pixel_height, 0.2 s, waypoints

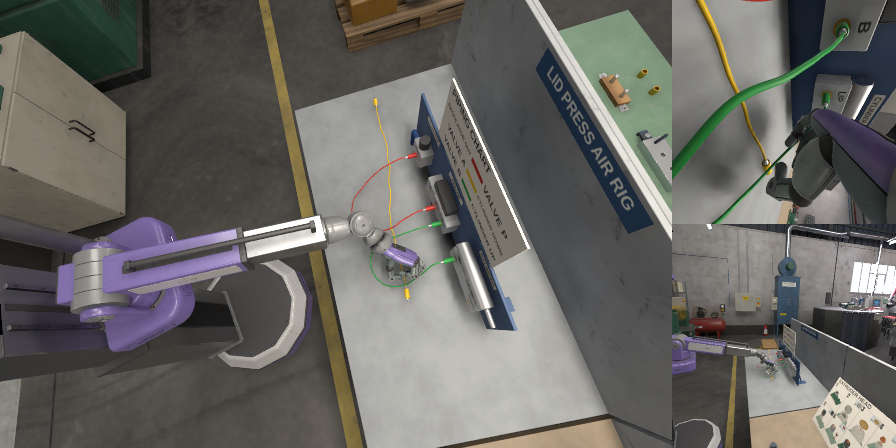R 55 946 120, 5 63 -78, 100 0 7, 10, tips 17 27 104, 18 68 105, 7 36 87, -8 32 78, -18 32 70. Base. Camera 980, -15 94 30, 99 16 0

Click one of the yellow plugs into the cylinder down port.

R406281032498499500499t500500500i500500500m500500500r500500500l501500501 B500500500
